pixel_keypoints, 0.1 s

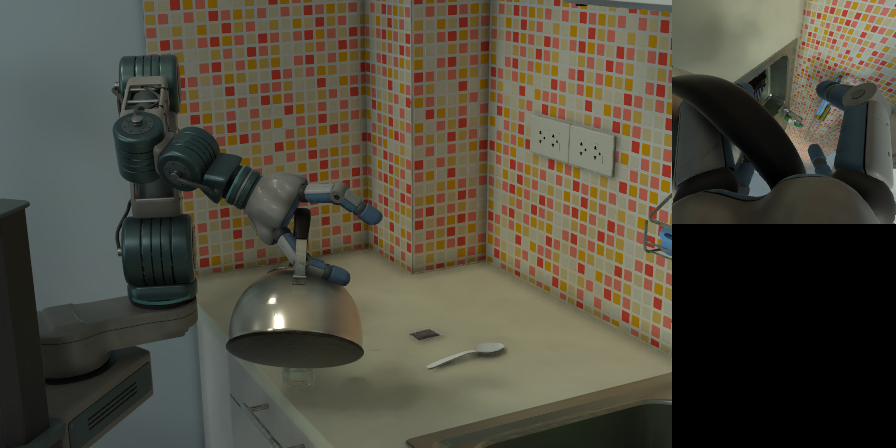R 23 30 1430, 88 47 1, 34 -63 -70, 113, tips 0 -65 158, 68 0 158, 0 67 158, -62 0 158. Camera 1589, -3 -96 -28

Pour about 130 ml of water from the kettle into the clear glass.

R441466500495577506535476495t500476493i500500500m500500500r464500487
